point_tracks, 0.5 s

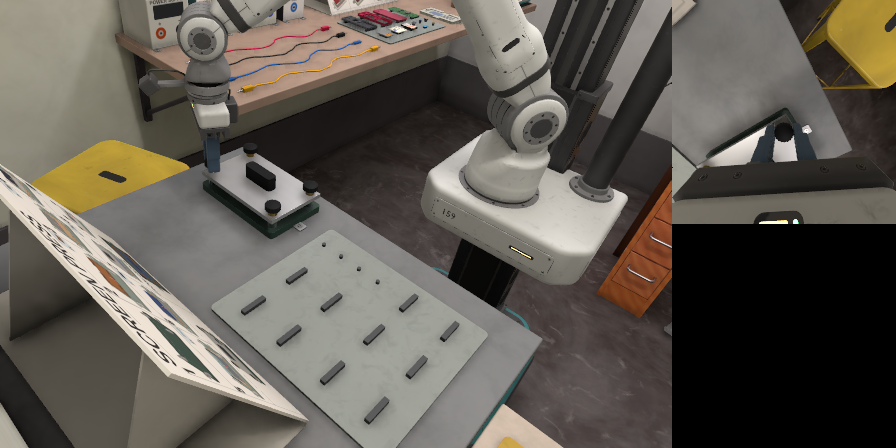R -220 -113 857, -11 77 63, -37 -62 69, 26. Camera 544, 11 -77 -63
0: (206.8, 96.1, 0.781)
1: (213.4, 166.1, 0.842)
2: (208.5, 152.4, 0.873)

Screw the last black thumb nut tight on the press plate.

0: (206.8, 96.7, 0.782)
1: (217.5, 168.5, 0.839)
2: (204.6, 151.1, 0.877)
